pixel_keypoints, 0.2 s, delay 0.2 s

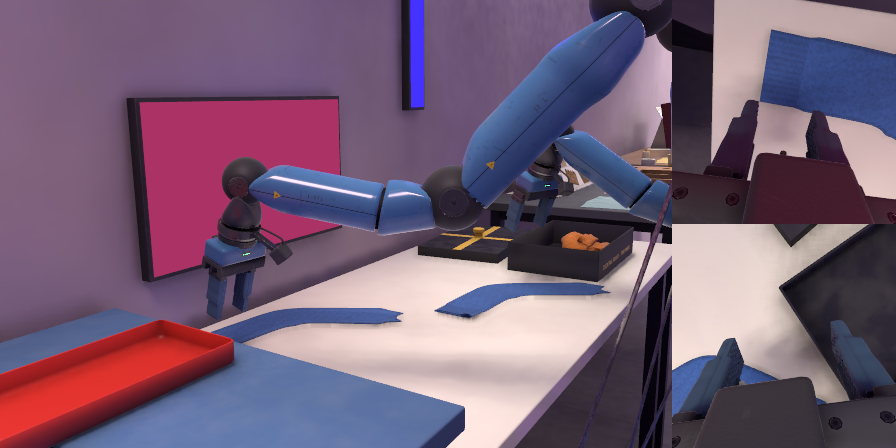R 438 -4 1458, -13 86 49, 87 -14 48, 80. L -183 138 1068, -19 92 35, 65 -15 75, 45. Base. Camera 403, -3 -98 -18

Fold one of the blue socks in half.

R676439460641514459679512454 L401524500
